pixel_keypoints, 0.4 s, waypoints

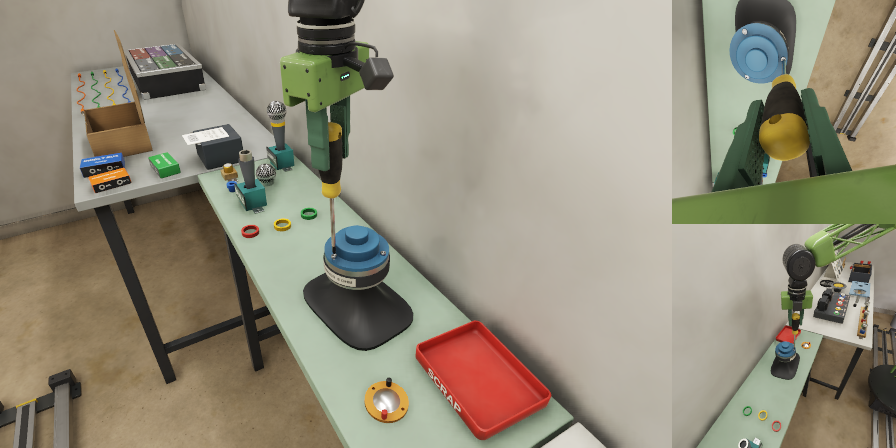R -7 -80 548, 2 82 57, -57 48 -67, 33. Base. Camera 530, -2 -82 -57

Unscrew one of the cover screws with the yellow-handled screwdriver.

R491264501501404473486408529 B500500500
